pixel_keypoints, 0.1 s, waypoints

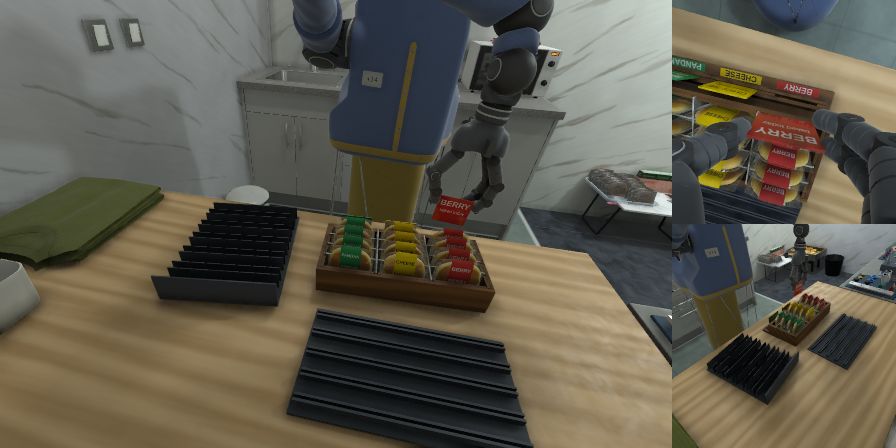R 269 -58 702, -16 80 58, 99 12 10, 65, tips 0 -45 177, 15 37 177, -15 48 178. Base. Camera 503, 5 -82 -57

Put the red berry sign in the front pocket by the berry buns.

R635418559600482554628488552t500508499i500500500m500490499 B500500500
